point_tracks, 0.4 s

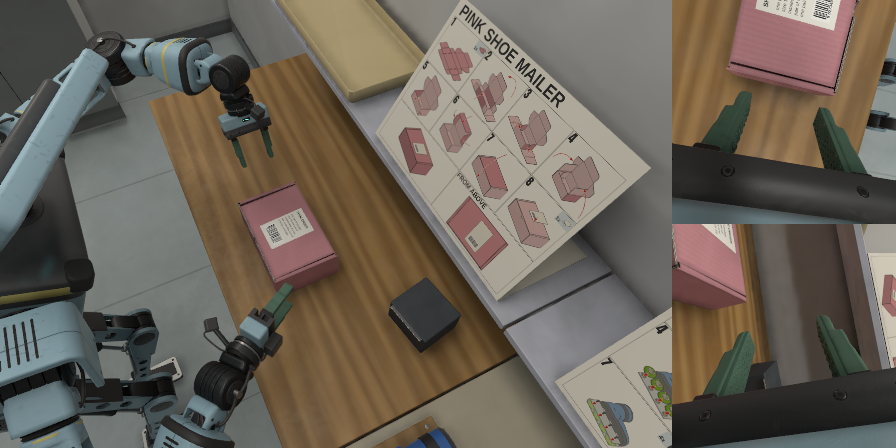R -101 151 971, 50 -65 58, 10 -62 -78, 60. L -197 -166 1187, 19 81 55, -89 38 -25, 60. Base. Camera 1905, 0 -55 -84
0: (249.5, 344.8, 0.902)
1: (284.6, 307.1, 1.002)
2: (285.3, 287.6, 0.940)
10: (240.8, 110.4, 1.120)
11: (240.3, 161.7, 1.177)
12: (270.4, 150.4, 1.197)
base: (0.000, 0.000, 0.000)

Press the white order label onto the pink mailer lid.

done
